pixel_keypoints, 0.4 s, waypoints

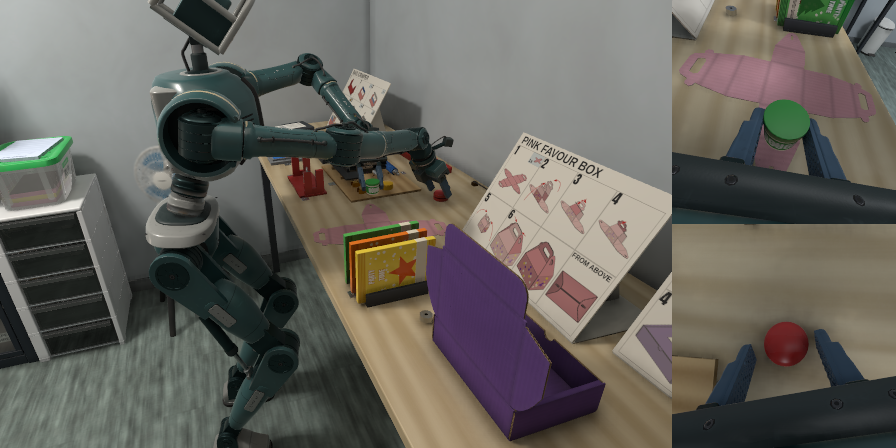R 315 -104 1386, 46 63 62, 54 36 -76, 62. L 105 -112 1315, 11 84 -53, -99 9 -7, 40. Base. Camera 588, -4 -89 -46

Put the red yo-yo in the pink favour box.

R590411506593446506612458506 L529394500526442500543439500 B500500500
